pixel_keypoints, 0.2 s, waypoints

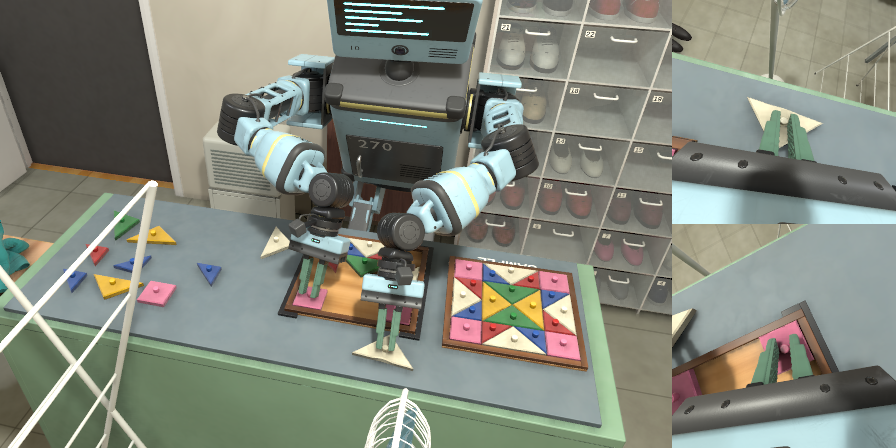R -54 134 1169, -22 96 16, -90 -26 34, 16. L 93 220 1062, -13 99 -1, -98 -13 15, 11. Base. Camera 858, 1 -80 -60

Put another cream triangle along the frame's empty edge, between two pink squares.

R484501491480590491464582491 L557568489542662489556665490 B500500500
